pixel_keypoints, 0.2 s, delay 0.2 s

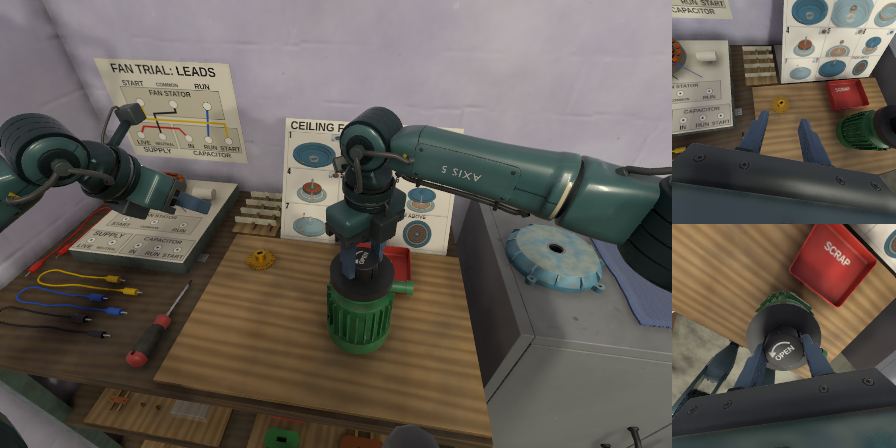R 43 59 516, 0 77 64, 79 -39 47, 48. L -239 -36 533, 32 20 93, 88 31 -37, 42. Base. Head 12 40. Camera 575, 0 -77 -64

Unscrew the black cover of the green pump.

R531459496512564500539539493 L288430499 B500500500
